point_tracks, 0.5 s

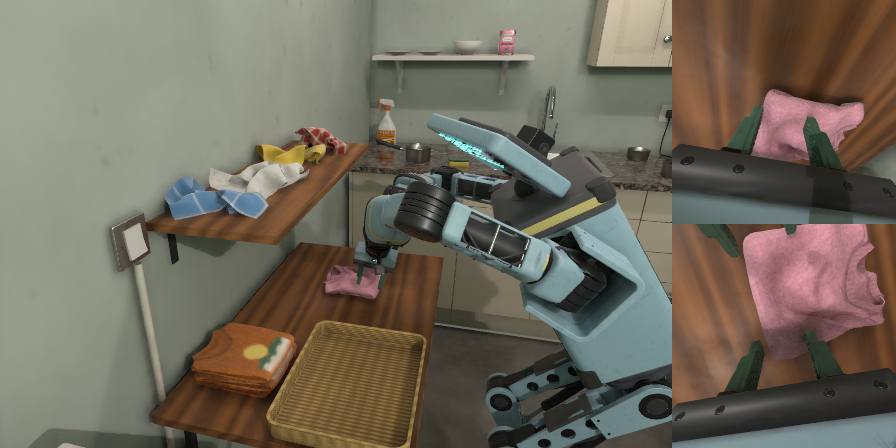R 133 122 1417, -24 96 16, -94 -27 22, 50. L 96 164 1311, -11 77 63, -96 -24 12, 50. Base. Camera 1491, -1 -93 -37
0: (388.6, 225.5, 1.397)
1: (389.6, 266.4, 1.409)
2: (367.5, 259.8, 1.424)
10: (375.9, 249.8, 1.236)
11: (356.9, 277.8, 1.316)
12: (380.9, 284.1, 1.307)
base: (0.000, 0.000, 0.000)

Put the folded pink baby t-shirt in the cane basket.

0: (387.4, 235.4, 1.401)
1: (389.6, 275.5, 1.419)
2: (367.5, 269.3, 1.434)
10: (375.9, 258.9, 1.254)
11: (357.3, 287.8, 1.328)
12: (381.1, 293.9, 1.319)
